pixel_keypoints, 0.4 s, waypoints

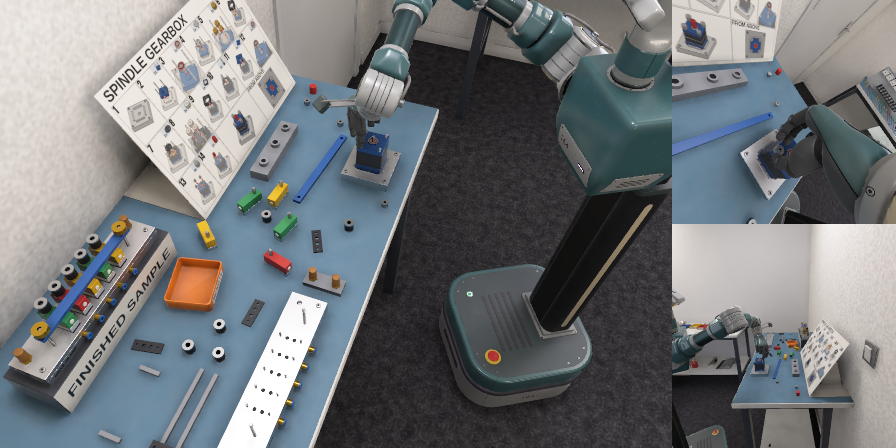R 48 -188 1161, 1 62 79, -14 -78 61, 20, tips 15 29 124, 23 64 125, 6 64 126, -10 41 66, -21 39 59. Base. Camera 915, 0 -61 -79

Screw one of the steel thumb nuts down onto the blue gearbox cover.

R524302500529373506516366494t500501500i500500500m500500500r500500500l500500499
